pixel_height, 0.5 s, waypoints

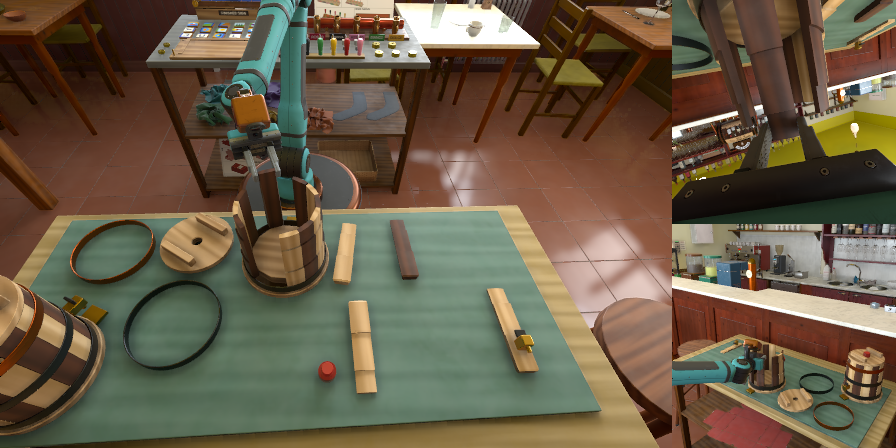R -137 447 517, 36 17 -92, 93 0 36, 36. Base. Camera 661, 2 76 64, 100 -3 0

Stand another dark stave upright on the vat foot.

R266177198500500500490 B500500500
